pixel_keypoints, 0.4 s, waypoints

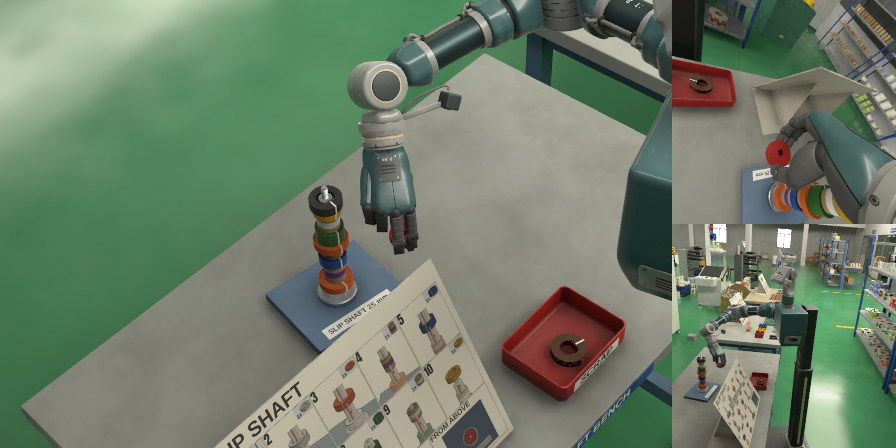R 97 12 1650, 8 68 73, 8 72 -69, 33, tips 14 22 124, 24 71 126, 6 70 125, -10 43 56, -22 42 51. Base. Camera 1396, -8 -68 -73

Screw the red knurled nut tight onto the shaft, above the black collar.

R535368470533447469548471476t503525493i498486497m500490497r500500500l501499501 B500500500
